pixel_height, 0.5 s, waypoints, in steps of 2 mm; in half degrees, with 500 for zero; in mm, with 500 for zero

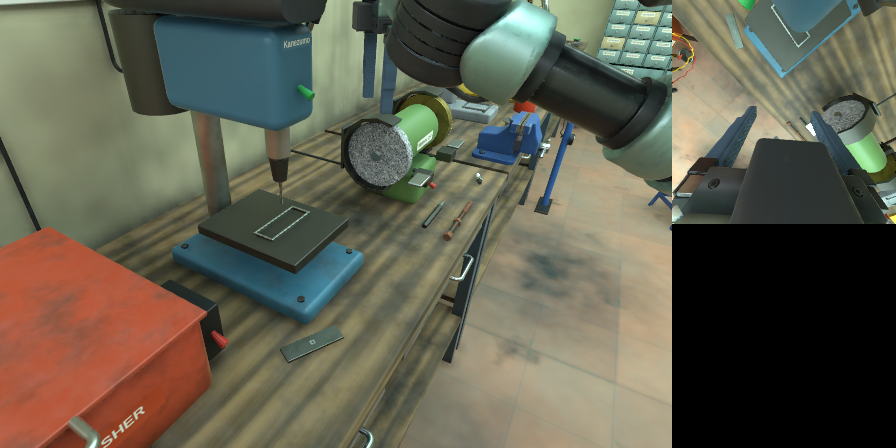R 68 180 661, 0 100 0, -23 0 97, 80. Camera 1312, 1 54 84, 100 -2 0

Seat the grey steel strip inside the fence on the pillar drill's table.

R371121550497494512463
